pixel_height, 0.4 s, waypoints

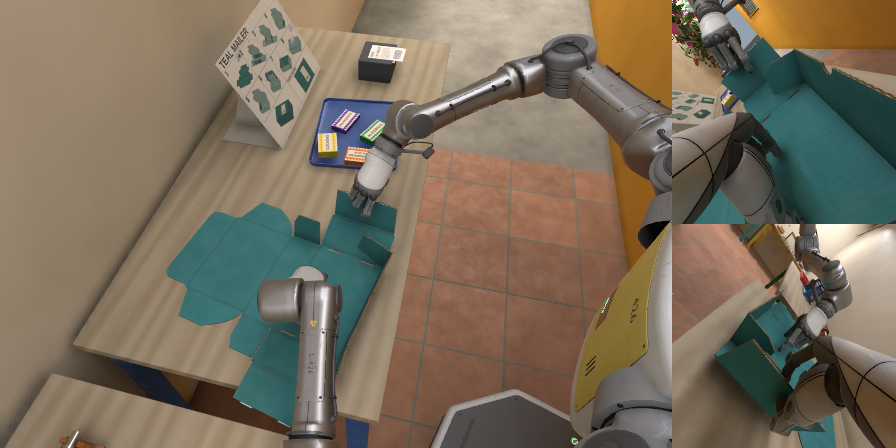R 32 868 740, -36 93 4, -39 -11 -91, 0, tips 18 42 122, 26 57 123, 7 49 68, -11 47 60. L -83 940 520, -11 99 5, -38 1 -92, 51, tips 11 -4 133, 13 -96 135, 7 -47 79, -11 -43 70. Base. Camera 957, -2 78 62, 100 3 0

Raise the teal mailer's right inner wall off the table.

R349214124527510487500t503513494i496486491m500500500r500499500 L311308001498501499497t500497500i503501501m500500500r500500500 B500500500
